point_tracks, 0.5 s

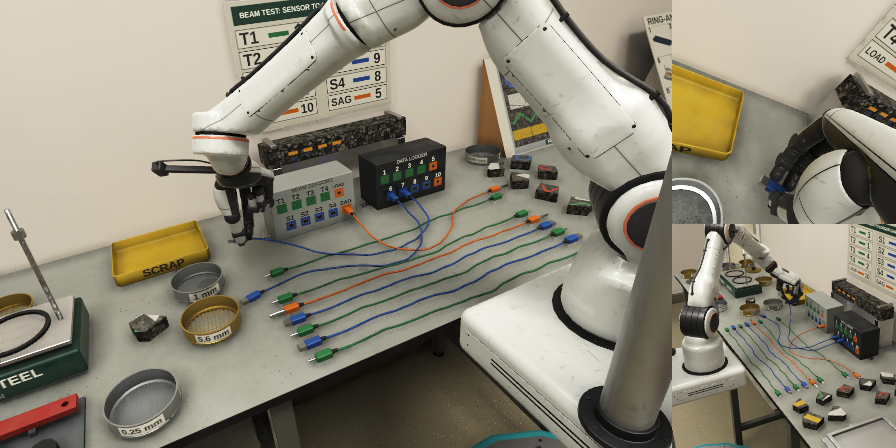R -200 21 956, 5 87 49, -7 -48 87, 9, tips 22 53 175, 33 83 177, 8 83 177, -14 59 81, -31 59 73. Base. Camera 539, -9 -87 -49
0: (231.4, 180.7, 0.897)
1: (239.6, 236.3, 0.943)
2: (241.2, 229.5, 0.968)
3: (0.022, 0.053, 0.175)
4: (0.033, 0.083, 0.177)
5: (0.008, 0.083, 0.177)
6: (-0.014, 0.059, 0.081)
7: (-0.031, 0.059, 0.073)
base: (0.000, 0.000, 0.000)

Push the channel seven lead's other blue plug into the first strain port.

0: (242.8, 161.9, 0.883)
1: (249.8, 218.0, 0.934)
2: (253.9, 213.4, 0.950)
3: (0.024, 0.075, 0.166)
4: (0.031, 0.072, 0.173)
5: (0.008, 0.071, 0.172)
6: (-0.015, 0.061, 0.079)
7: (-0.030, 0.059, 0.073)
